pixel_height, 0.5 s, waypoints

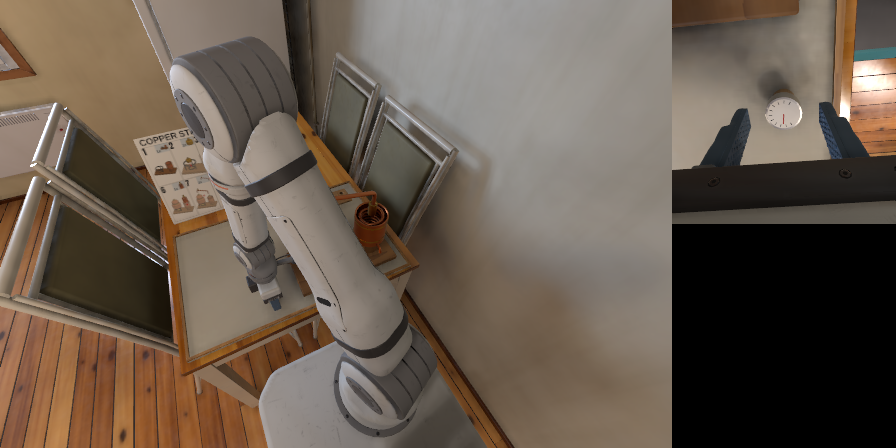R -174 716 344, 0 100 0, 42 0 -91, 62. Camera 772, 0 77 64, 100 0 0

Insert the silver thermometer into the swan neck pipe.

R273297038
